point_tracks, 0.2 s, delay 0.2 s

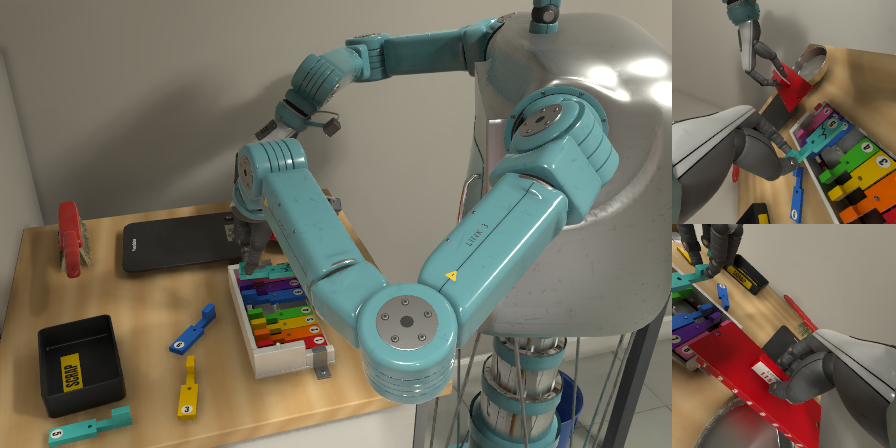R -128 -47 1165, 0 87 50, -96 14 -26, 8, tips 16 34 125, 24 57 125, 6 57 126. L -129 55 975, -17 88 45, 32 48 -82, 1, tips 15 -35 124, 16 -57 125, 6 -44 66. Base. Camera 641, 0 -87 -49
0: (258.4, 131.7, 1.106)
1: (269.9, 194.9, 1.169)
2: (254.0, 197.1, 1.161)
3: (0.016, 0.034, 0.125)
4: (0.024, 0.057, 0.125)
5: (0.006, 0.057, 0.126)
10: (256.7, 186.2, 0.922)
11: (248.4, 264.1, 0.967)
12: (245.4, 256.7, 0.984)
13: (0.015, -0.035, 0.124)
14: (0.016, -0.057, 0.125)
15: (0.006, -0.044, 0.066)
base: (0.000, 0.000, 0.000)

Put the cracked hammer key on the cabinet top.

0: (258.4, 131.8, 1.106)
1: (267.6, 195.3, 1.168)
2: (256.3, 196.8, 1.163)
3: (0.016, 0.041, 0.123)
4: (0.024, 0.055, 0.124)
5: (0.006, 0.053, 0.124)
10: (208.2, 178.8, 0.911)
11: (208.3, 259.1, 0.955)
12: (200.6, 253.4, 0.967)
13: (0.015, -0.039, 0.123)
14: (0.017, -0.054, 0.124)
